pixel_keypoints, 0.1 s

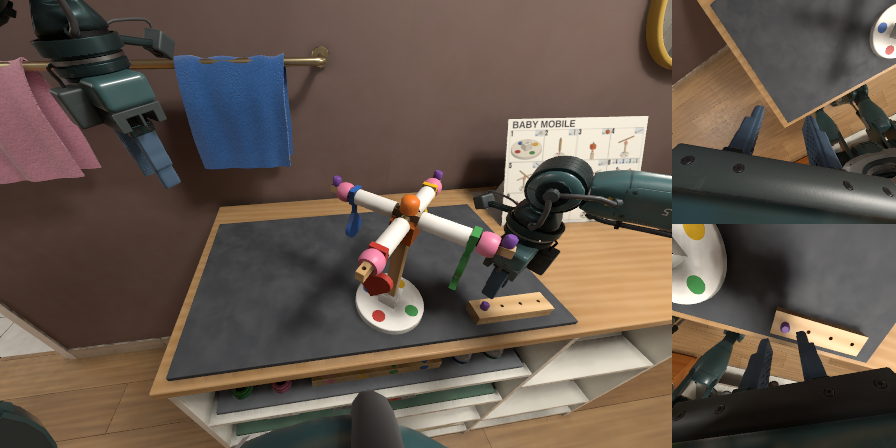R 290 111 464, 0 78 62, 79 -38 48, 30. L -244 -72 351, 5 73 68, 80 38 -46, 48. Base. Head 7 39. Camera 1324, 0 -78 -63

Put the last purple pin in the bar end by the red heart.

R686518508649602507663581507 L263272499 B500500500 E499500
